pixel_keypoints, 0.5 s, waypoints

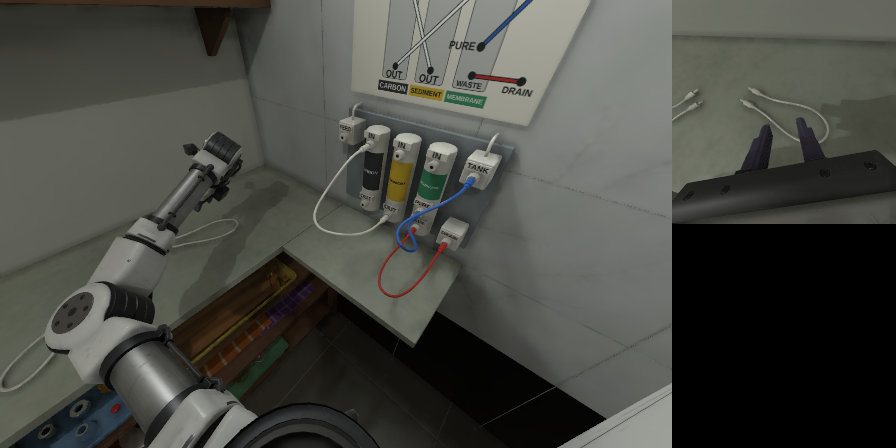R -379 -60 689, -57 45 69, 34 -63 70, 34. Base. Head -19 41. Camera 550, 0 -75 -66

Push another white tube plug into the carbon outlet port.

R353460638337510580341493579 B500500500 E499500
